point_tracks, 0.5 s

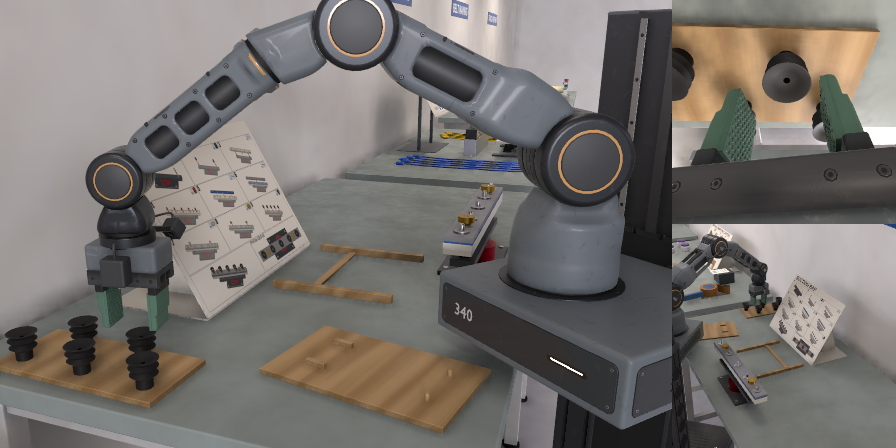R -266 121 851, 1 96 27, 99 4 -17, 54. Base. Camera 416, 0 -96 -27
0: (126.1, 227.5, 0.819)
1: (108.7, 312.7, 0.858)
2: (160.8, 316.2, 0.845)
base: (0.000, 0.000, 0.000)

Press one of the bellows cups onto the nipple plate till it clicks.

0: (127.9, 232.8, 0.823)
1: (109.8, 317.4, 0.861)
2: (161.8, 321.3, 0.849)
